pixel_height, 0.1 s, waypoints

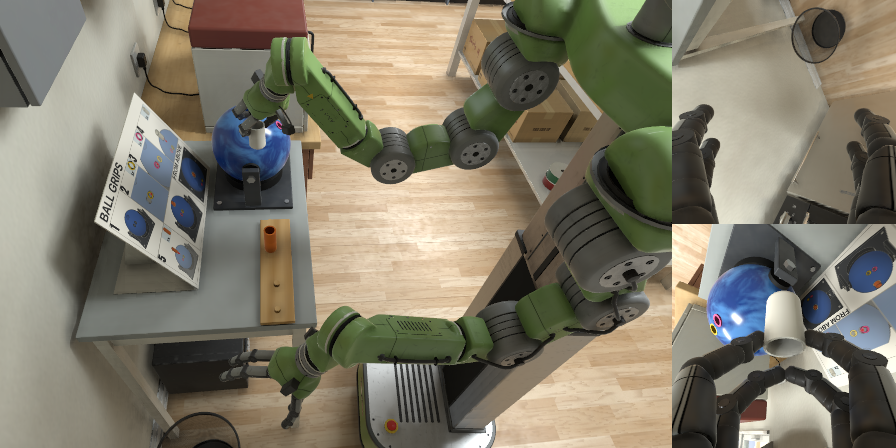R -135 625 813, -36 84 40, -75 0 -67, 32, tips 19 -23 146, 18 25 146, -18 7 141, -18 -6 141. L -69 843 281, -57 82 -8, 77 49 -39, 126, tips 18 74 147, 18 -74 147, -18 -74 147, -18 74 147. Camera 933, 7 77 64, 100 -9 0

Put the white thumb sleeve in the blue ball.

R245081320501499501485t500515495i500478493m500497499r500502499 L260391090500500499500
